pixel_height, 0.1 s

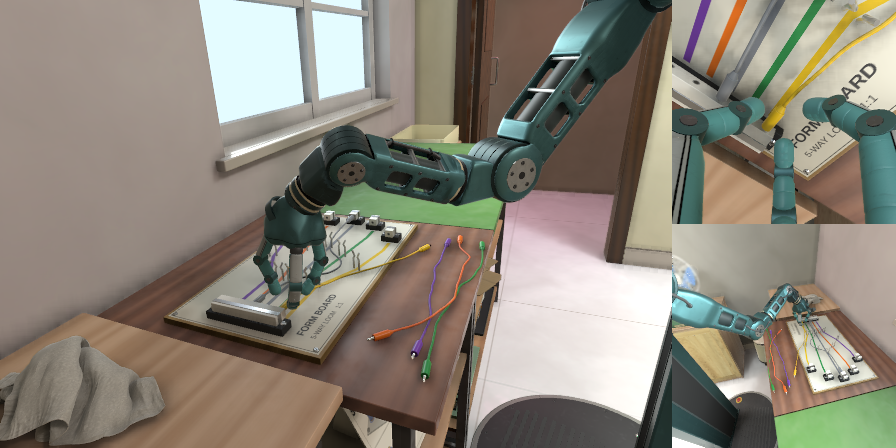R -95 344 588, -15 99 0, 92 14 -35, 37, tips 0 -27 153, 23 13 152, -23 13 152. Base. Camera 400, -2 37 93, 100 7 0

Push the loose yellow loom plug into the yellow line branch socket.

R290289059500501500499t500500500i499500500m501500500 B500500500
